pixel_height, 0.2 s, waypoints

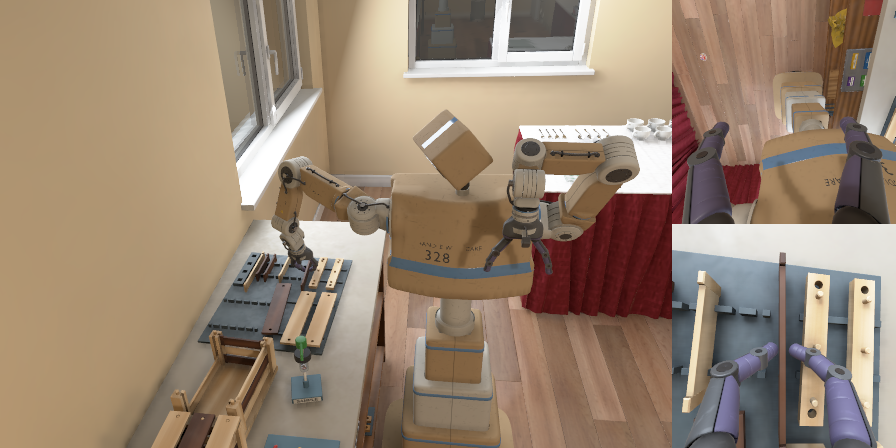R -184 1231 1778, 13 90 41, 98 -7 -18, 12, tips 0 -15 146, 0 14 146. L 406 832 1161, 0 100 0, -99 0 16, 126, tips 0 75 146, 0 -74 147. Base. Camera 1271, -3 50 86, 100 6 0

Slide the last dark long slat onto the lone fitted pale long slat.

R306268041500500500499t500503500i500498500 L517267439 B500500500
